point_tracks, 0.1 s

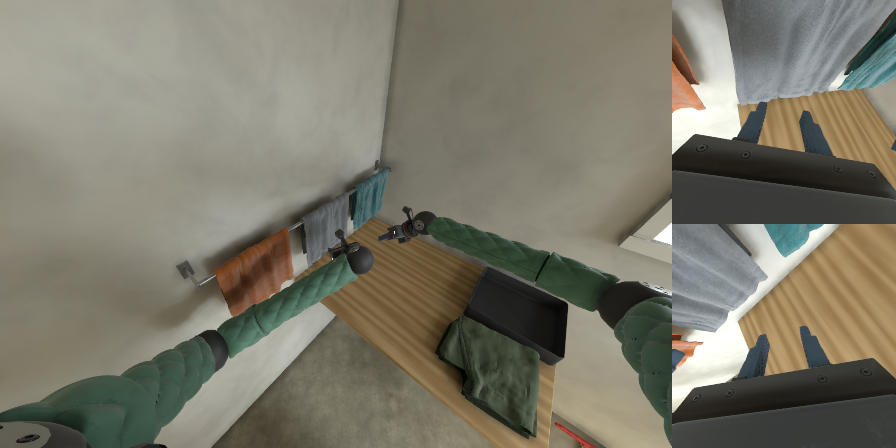R 217 62 984, -53 31 79, 83 -3 56, 44. L 3 97 887, -34 -7 94, 91 -26 31, 47. Base. Head 9 37. Camera 1705, 0 -79 -61
0: (405.6, 229.1, 0.889)
1: (379.2, 237.5, 0.966)
2: (389.4, 236.5, 1.002)
10: (347.6, 253.4, 0.774)
11: (343.4, 245.1, 0.897)
12: (327.9, 250.1, 0.877)
base: (0.000, 0.000, 0.000)
head: (0.149, 0.650)

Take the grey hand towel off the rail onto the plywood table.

0: (405.0, 227.0, 0.890)
1: (377.5, 233.5, 0.964)
2: (387.5, 234.3, 1.001)
10: (347.8, 252.2, 0.769)
11: (341.8, 244.6, 0.892)
12: (326.2, 247.2, 0.866)
